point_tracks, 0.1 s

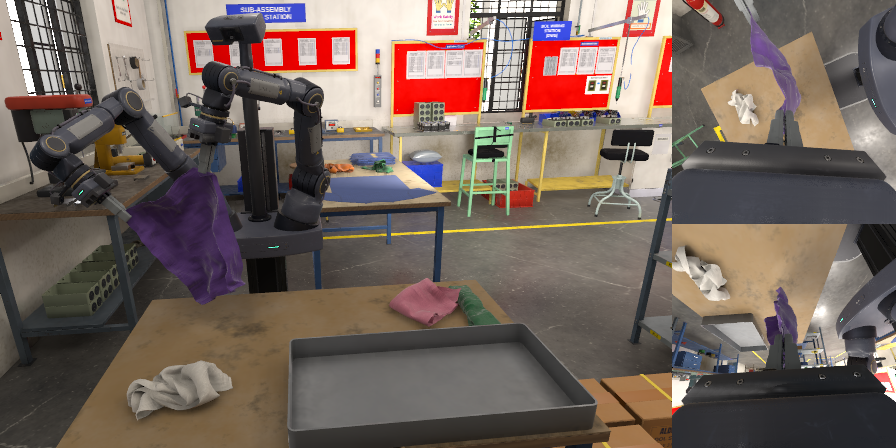R -541 -22 1118, 67 67 31, -12 -32 94, 2. L -332 -141 1095, -26 92 28, 39 -17 90, 2. Base. Camera 665, -3 -95 -32
0: (85.3, 182.0, 1.080)
1: (123.6, 215.9, 1.107)
2: (126.4, 213.4, 1.128)
10: (212.1, 120.0, 1.061)
11: (206.4, 166.8, 1.105)
12: (200.5, 167.3, 1.085)
base: (0.000, 0.000, 0.000)

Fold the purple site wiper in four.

0: (79.6, 174.3, 1.071)
1: (114.4, 212.2, 1.099)
2: (117.3, 209.9, 1.118)
10: (212.0, 124.4, 1.063)
11: (202.7, 170.2, 1.105)
12: (198.1, 170.7, 1.086)
